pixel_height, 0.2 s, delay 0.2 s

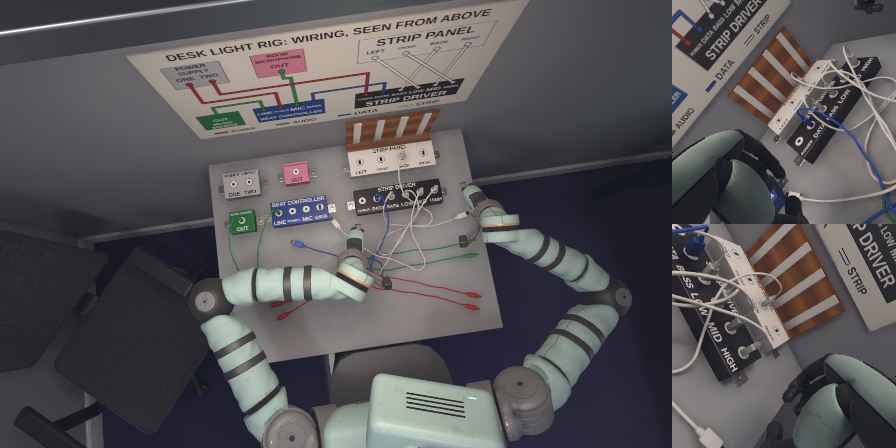R 327 1060 238, 18 98 6, -31 0 95, 13, tips 14 21 91, 14 58 92, 6 37 62. L 35 1030 122, 0 100 0, -2 0 -100, 11, tips 14 -23 91, 14 -57 91, 5 -36 62. Base. Camera 1150, -2 99 17, 100 2 0

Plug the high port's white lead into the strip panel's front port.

R468209059511494469500t500500500i500500500m500500500 L355244120500500500499t501500500i500501500m500500500 B500500500
